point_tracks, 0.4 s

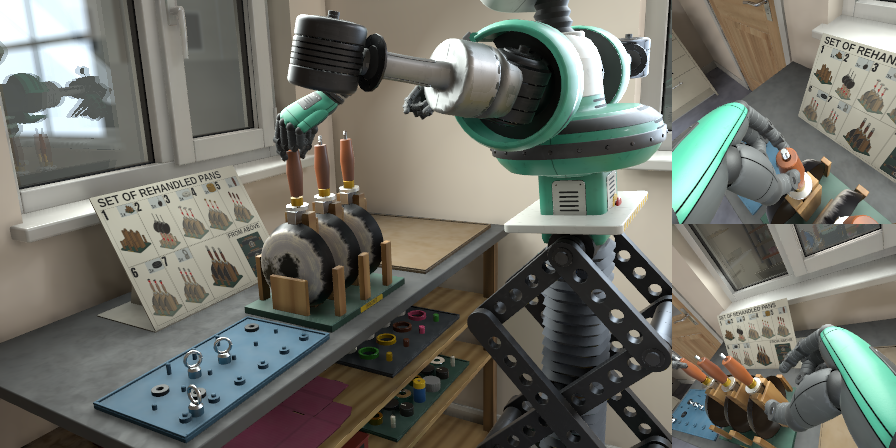R 193 -271 1450, -47 67 -58, -82 -10 56, 21, tips 14 22 125, 15 72 126, 6 43 74, -10 40 66, -22 39 59. L -84 -138 1197, -14 79 59, 87 -19 46, 11, tips 14 -29 124, 15 -64 125, 6 -45 63, -11 -43 56, -22 -42 51. Base. Camera 490, -6 -97 -25
0: (435.3, 81.8, 1.519)
1: (424.0, 108.7, 1.438)
2: (408.5, 108.8, 1.461)
3: (0.014, 0.022, 0.125)
4: (0.015, 0.072, 0.126)
5: (0.006, 0.043, 0.074)
6: (-0.010, 0.040, 0.066)
7: (-0.022, 0.039, 0.059)
10: (298.8, 96.4, 1.127)
11: (299.2, 151.4, 1.205)
12: (285.1, 153.6, 1.190)
13: (0.014, -0.029, 0.124)
14: (0.015, -0.064, 0.125)
15: (0.006, -0.045, 0.063)
16: (-0.011, -0.043, 0.056)
17: (-0.022, -0.042, 0.051)
base: (0.000, 0.000, 0.000)

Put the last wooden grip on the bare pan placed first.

0: (435.3, 81.8, 1.519)
1: (423.9, 108.7, 1.439)
2: (408.5, 108.9, 1.462)
7: (-0.021, 0.040, 0.059)
10: (298.9, 98.2, 1.127)
11: (300.2, 153.0, 1.206)
12: (284.2, 155.4, 1.190)
13: (0.015, -0.026, 0.124)
14: (0.015, -0.067, 0.125)
17: (-0.022, -0.042, 0.050)
